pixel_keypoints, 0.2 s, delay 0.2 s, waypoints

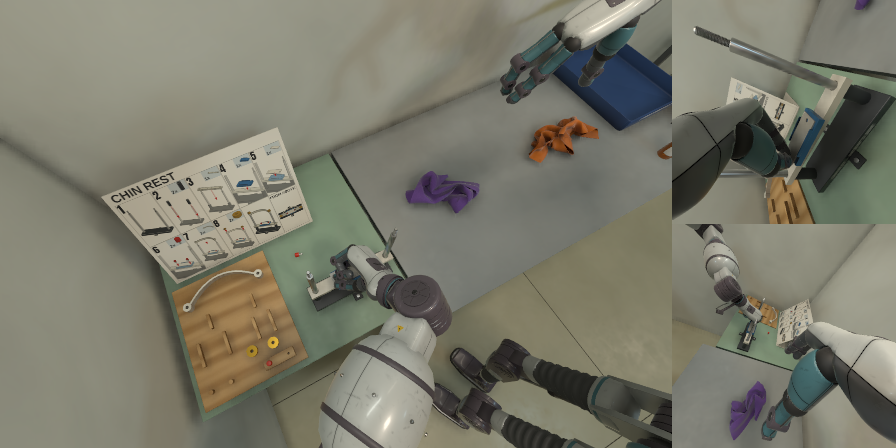R 383 -248 542, 2 41 91, -98 21 -7, 119, tips 21 -14 152, 30 130 154, 6 130 155. L 7 132 729, -56 43 70, 30 90 -32, 0, tips 21 -49 153, 25 -66 155, 9 -54 90. Base. Camera 837, -2 -40 -91

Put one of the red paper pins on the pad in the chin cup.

R765187500748281500676301501t500500500i500500500m500500500 L541567449508601454505584457t500503499i500497500m500500498 B500500500
